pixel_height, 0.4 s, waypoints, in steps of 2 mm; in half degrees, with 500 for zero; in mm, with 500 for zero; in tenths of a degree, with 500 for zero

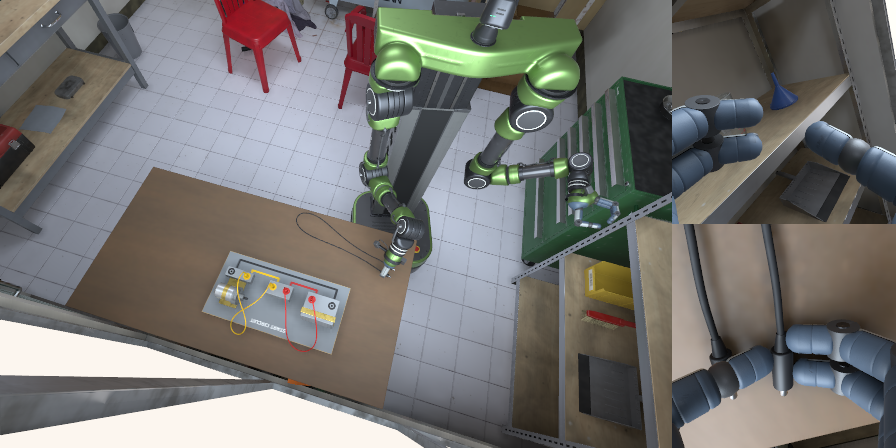R 251 1235 401, 0 100 -1, 53 1 85, 8, tips 0 -15 128, 12 10 131, -12 12 131. L 935 972 466, 34 -12 -93, -82 44 -36, 24, tips 0 21 129, 12 -20 131, -12 -20 131. Base. Camera 2095, 4 91 42, 100 -4 0

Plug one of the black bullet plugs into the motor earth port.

R387265428501500500492t500513493i500491494m500490495 L605224561500500500499t500500500i500500500m500500500 B500500500
